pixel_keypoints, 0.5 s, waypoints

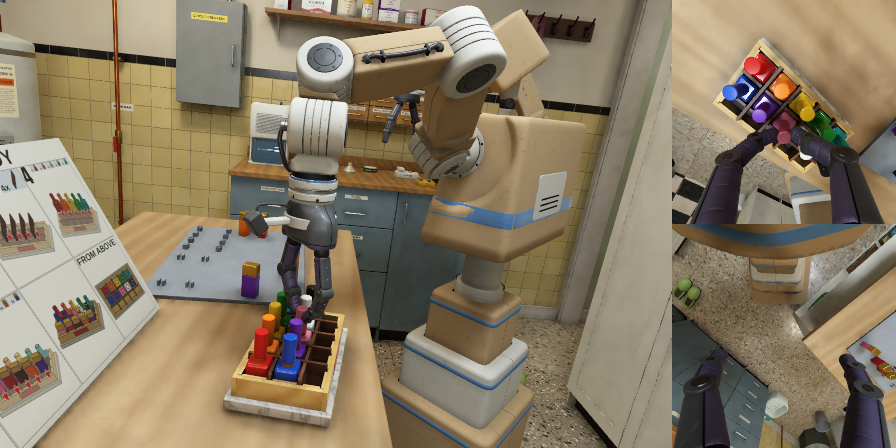R 181 -237 1203, -10 96 27, -68 13 -72, 126, tips 0 -74 146, 0 74 147. L -45 112 579, -10 96 26, -61 -26 74, 11, tips 0 15 146, 0 -13 146. Base. Camera 1223, 10 -96 -27

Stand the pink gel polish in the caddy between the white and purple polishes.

R570303500 L473495500458616503473633496t500504500i500496500 B500500500
